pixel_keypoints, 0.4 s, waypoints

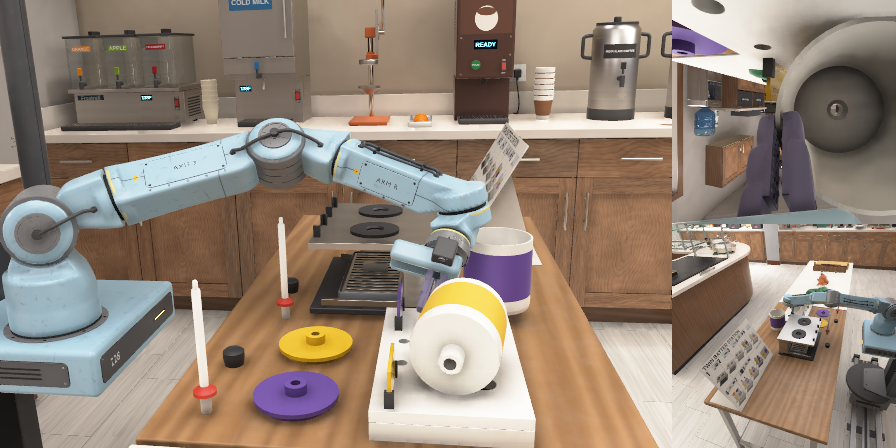R 134 118 940, -35 76 -55, 93 26 -24, 4. Base. Camera 477, -3 -96 -26

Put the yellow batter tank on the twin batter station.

R590374508569478540582482544 B500500500
